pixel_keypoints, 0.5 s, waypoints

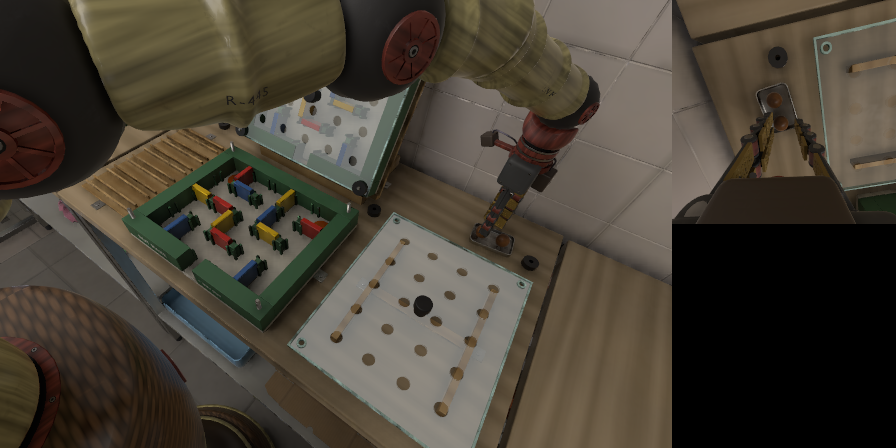R 329 -4 729, -6 65 76, -69 52 -50, 35. Base. Camera 1453, 5 -65 -76

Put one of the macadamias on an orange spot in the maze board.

R680432502660486502648506502 B500500500
